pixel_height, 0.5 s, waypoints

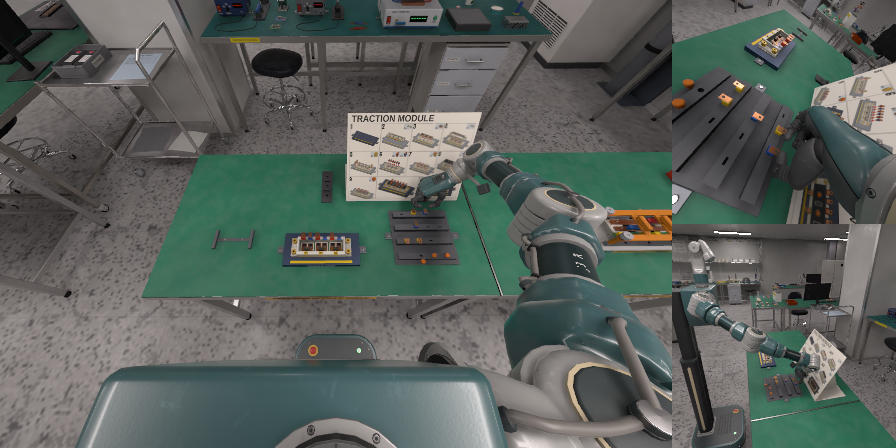R 304 651 436, 0 99 -14, -100 -1 -1, 9, tips 17 30 107, 18 64 108, 7 43 74, -10 40 66, -21 39 60. Base. Head 0 60. Camera 689, 0 87 49, 100 0 0

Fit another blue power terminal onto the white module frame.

R424212023501500500499t500500500i500500500m500500500r500501499l500500500 B500500500
